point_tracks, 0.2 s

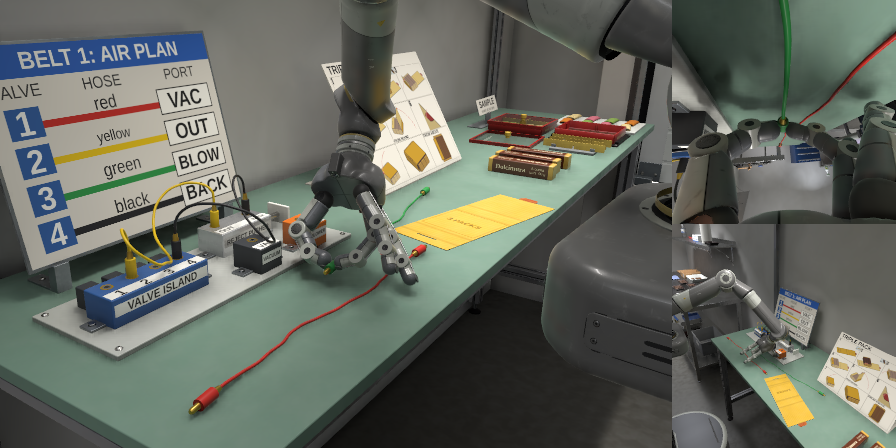R -5 60 949, -19 92 -34, 91 3 -41, 6, tips 0 -17 159, 30 109 169, 0 12 161, -30 99 175. Camera 406, 1 -94 -34
0: (346.5, 190.0, 0.990)
1: (323.8, 263.8, 0.954)
2: (339.8, 264.8, 0.944)
3: (0.000, -0.017, 0.159)
4: (0.030, 0.109, 0.169)
5: (0.000, 0.012, 0.161)
6: (-0.030, 0.099, 0.175)

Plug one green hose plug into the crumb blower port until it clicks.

0: (340.6, 168.3, 0.976)
1: (322.4, 244.7, 0.947)
2: (335.1, 245.4, 0.940)
3: (0.000, -0.001, 0.148)
4: (0.030, 0.104, 0.172)
5: (0.000, -0.014, 0.142)
6: (-0.030, 0.096, 0.176)
